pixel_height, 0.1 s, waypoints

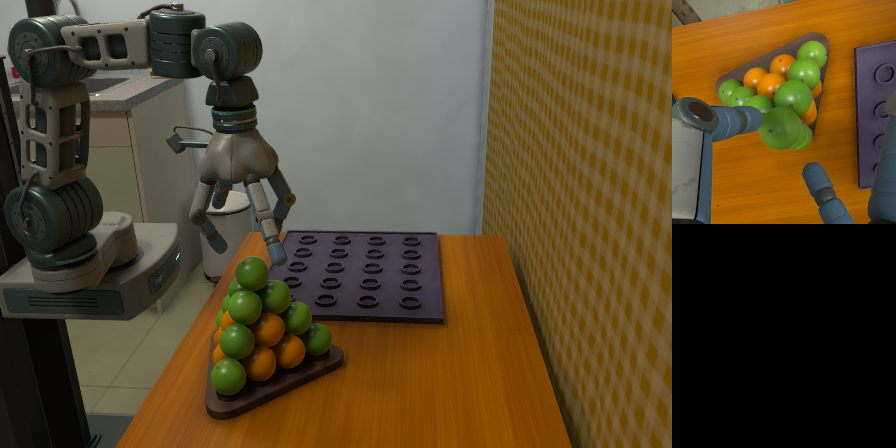R -142 357 852, 0 100 0, 88 0 47, 57, tips 0 -38 158, 123 0 139, 0 38 157, -124 0 139. Base. Camera 580, -1 37 93, 100 3 0

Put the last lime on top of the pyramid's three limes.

R227215249500500500501t500501499i501500500m500501500r500500501 B500500500
